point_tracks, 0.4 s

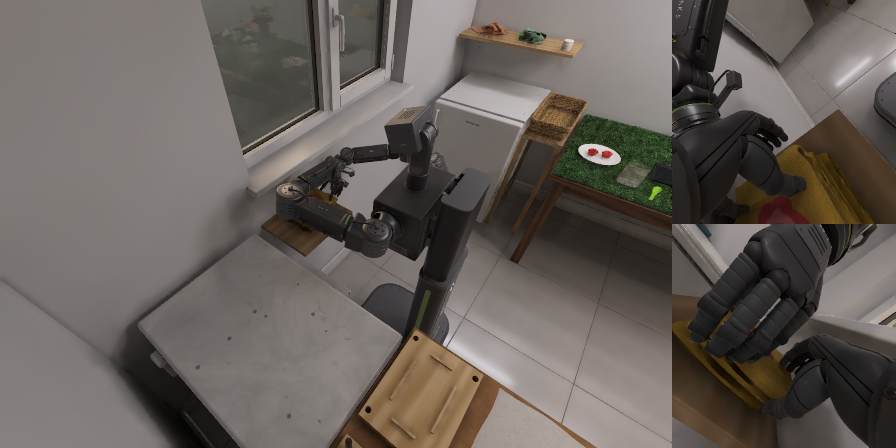R -84 -166 1514, -51 76 41, -55 9 -83, 49, tips 13 9 105, 18 70 105, 3 70 105, -11 71 102, -23 72 92. L -9 -123 1469, -29 78 56, -47 39 -79, 51, tips 13 -8 104, 18 -72 105, 4 -72 105, -10 -72 103, -23 -73 92. Base. Camera 1843, -3 -69 -72
0: (329.9, 165.8, 1.465)
1: (321.3, 187.3, 1.543)
2: (312.5, 187.2, 1.486)
3: (0.013, 0.009, 0.105)
4: (0.018, 0.070, 0.105)
5: (0.003, 0.070, 0.105)
6: (-0.011, 0.071, 0.102)
7: (-0.023, 0.072, 0.092)
10: (341.0, 172.5, 1.402)
11: (329.2, 198.2, 1.440)
12: (336.7, 193.0, 1.497)
13: (0.013, -0.008, 0.104)
14: (0.018, -0.072, 0.105)
15: (0.004, -0.072, 0.105)
16: (-0.010, -0.072, 0.103)
17: (-0.023, -0.073, 0.092)
base: (0.000, 0.000, 0.000)

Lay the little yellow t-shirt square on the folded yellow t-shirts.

0: (332.4, 162.8, 1.451)
1: (325.9, 185.2, 1.534)
2: (315.2, 185.4, 1.469)
3: (0.013, 0.004, 0.105)
4: (0.018, 0.076, 0.105)
5: (0.003, 0.076, 0.105)
6: (-0.011, 0.076, 0.102)
7: (-0.023, 0.077, 0.091)
10: (343.2, 169.5, 1.380)
11: (331.6, 196.3, 1.417)
12: (340.3, 190.2, 1.479)
13: (0.013, -0.003, 0.104)
14: (0.018, -0.075, 0.105)
15: (0.004, -0.076, 0.105)
16: (-0.010, -0.076, 0.102)
17: (-0.023, -0.077, 0.091)
